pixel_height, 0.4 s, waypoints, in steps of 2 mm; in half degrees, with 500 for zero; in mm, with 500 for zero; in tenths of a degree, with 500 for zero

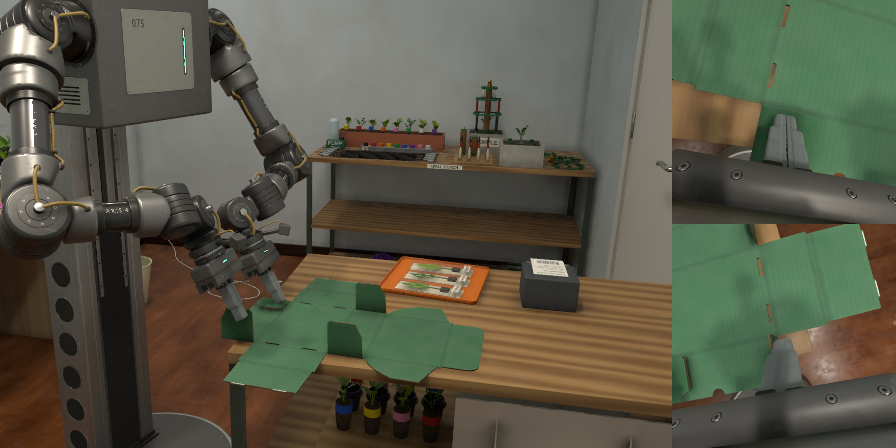R -181 523 1178, 45 88 -13, -28 0 -96, 0. L -122 568 1376, 46 88 -13, -27 -1 -96, 0. Base. Camera 1350, 0 28 96, 100 -2 0

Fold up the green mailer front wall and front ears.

R248316401500500500501 L277299387501501501505 B500500500
